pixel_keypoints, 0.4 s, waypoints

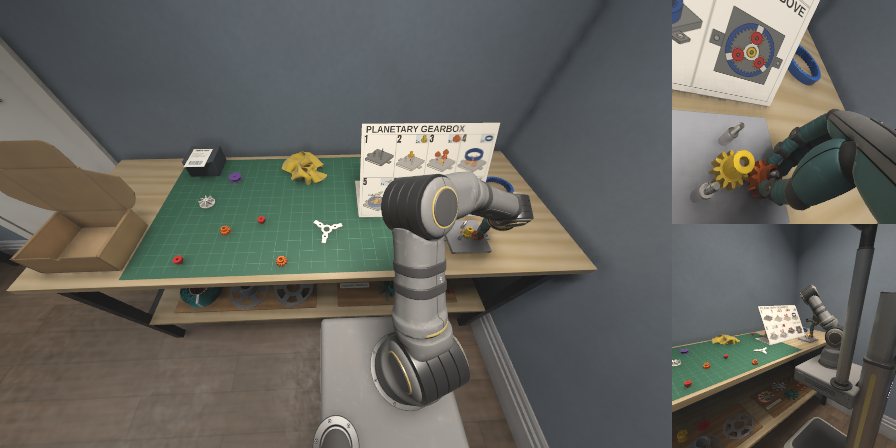R 451 24 694, -3 63 78, 72 -53 45, 13, tips 13 25 105, 20 50 106, 6 51 106. Base. Camera 616, 0 -61 -79

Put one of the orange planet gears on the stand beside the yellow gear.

R664475518640516520642512512t501507498i500497499m500497499 B500500500
